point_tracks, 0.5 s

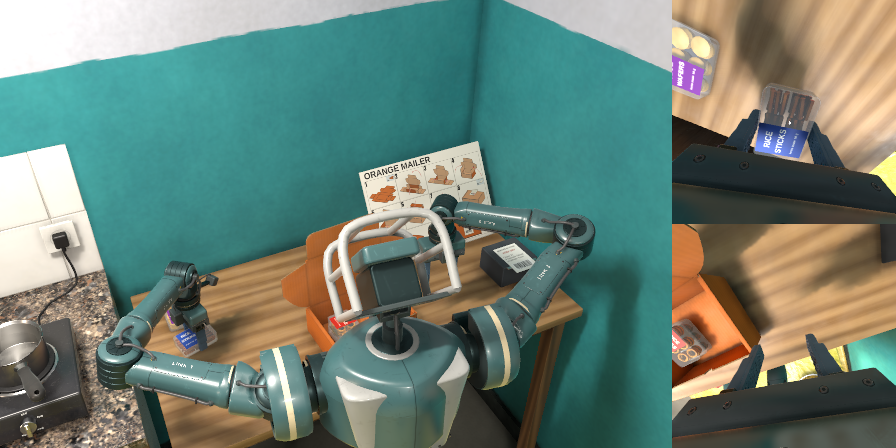R 268 135 1670, 4 81 58, 96 -19 19, 59. L -356 287 1628, 4 81 59, 63 44 -64, 64. Base. Camera 1252, -3 -81 -58
0: (440.7, 238.0, 1.600)
1: (423.7, 277.8, 1.662)
2: (452.2, 271.7, 1.677)
10: (186.4, 301.5, 1.557)
11: (202.8, 345.5, 1.601)
12: (186.7, 327.3, 1.655)
base: (0.000, 0.000, 0.000)

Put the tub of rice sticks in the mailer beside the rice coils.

0: (440.8, 237.9, 1.599)
1: (423.8, 277.7, 1.662)
2: (452.2, 271.6, 1.677)
10: (221.6, 301.4, 1.525)
11: (224.6, 349.2, 1.562)
12: (232.2, 325.6, 1.627)
